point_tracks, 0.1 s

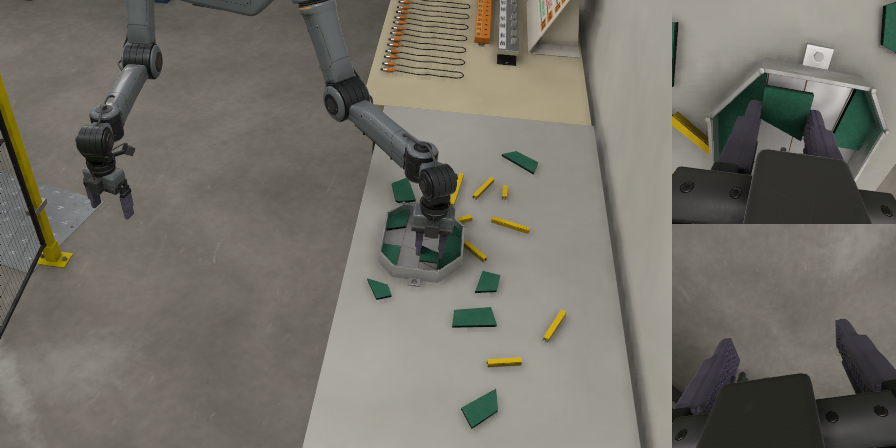R -578 -43 1927, -1 75 66, -91 -28 31, 94. L 226 62 1797, 0 75 66, -98 -12 13, 43. Base. Camera 1301, 1 -75 -66
0: (102.0, 169.1, 1.848)
1: (129.3, 212.4, 1.910)
2: (93.5, 200.2, 1.945)
10: (433.3, 210.8, 1.719)
11: (415.8, 247.2, 1.802)
12: (441.8, 250.5, 1.793)
base: (0.000, 0.000, 0.000)

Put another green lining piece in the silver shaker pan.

0: (102.0, 169.1, 1.848)
1: (129.4, 212.3, 1.910)
2: (93.5, 200.2, 1.945)
10: (433.1, 211.9, 1.721)
11: (417.8, 248.5, 1.803)
12: (439.6, 251.3, 1.796)
